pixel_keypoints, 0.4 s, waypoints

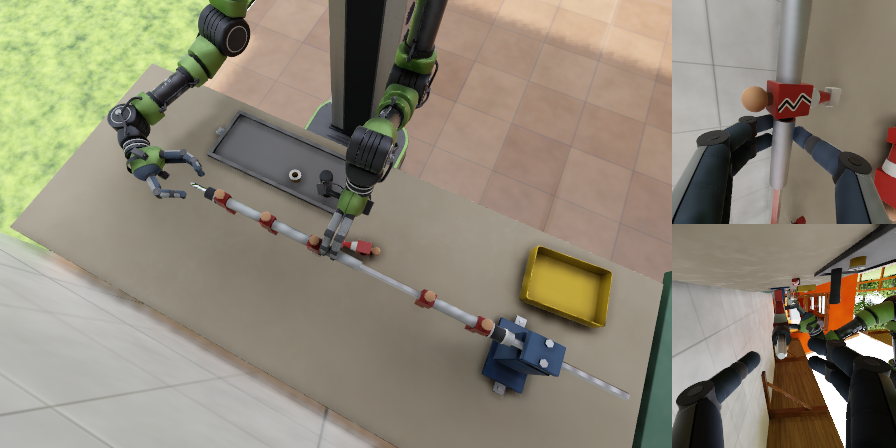R -347 -100 850, 90 41 -15, 43 -84 32, 52, tips 0 -35 145, 12 34 146, -12 34 147. L -9 56 788, -39 90 16, 22 -8 97, 17, tips 0 16 144, 12 -18 146, -12 -18 146. Base. Camera 889, -1 -35 -94

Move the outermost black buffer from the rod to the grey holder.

R321415497353465494372424495t500499500i500500500m500501500 L517462500496536491494538510t500489496i500511496m500511496 B500500500
